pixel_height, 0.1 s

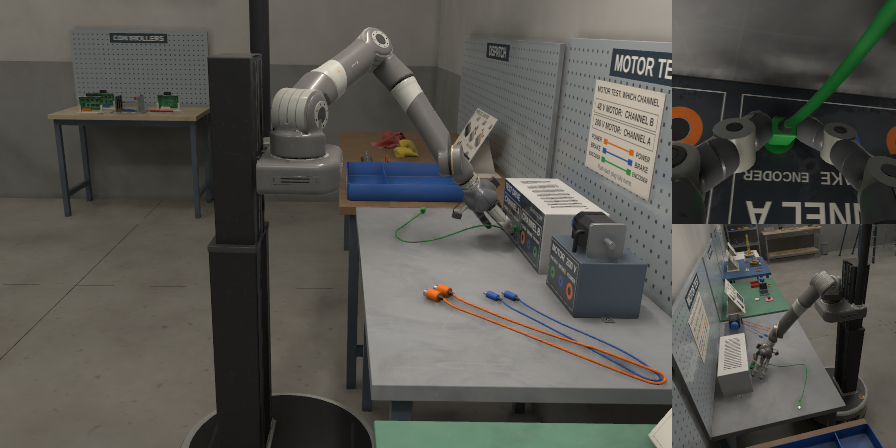R 519 568 1818, 66 74 10, -14 -1 99, 14, tips 0 -20 176, 30 95 176, 0 17 178, -30 95 176. Base. Camera 625, 0 30 95, 100 -1 0

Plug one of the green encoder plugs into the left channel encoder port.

R505226057500500500503t500498499i500500500m500502499r500500500 B500500500
